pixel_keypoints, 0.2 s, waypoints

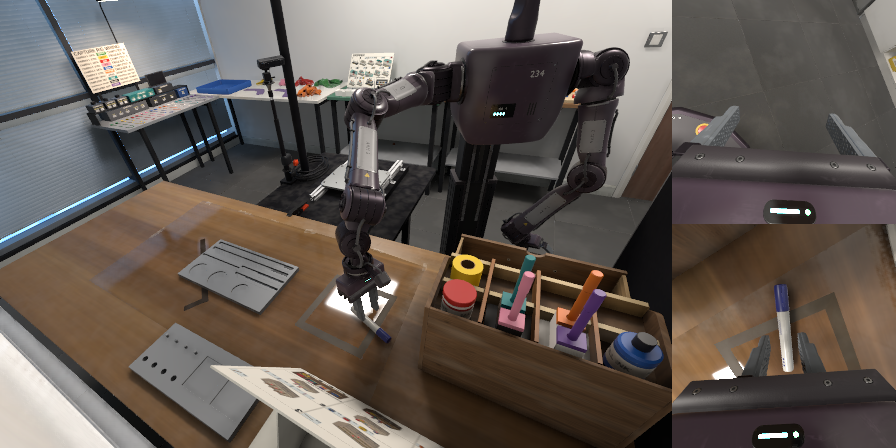R 78 209 749, 20 86 47, -78 43 -45, 34. L 861 107 1327, 75 44 50, 50 13 -86, 110. Base. Camera 1576, -10 -80 -60

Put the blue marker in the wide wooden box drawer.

R522570502539619501522638501 L684518500713540501682531500 B500500500
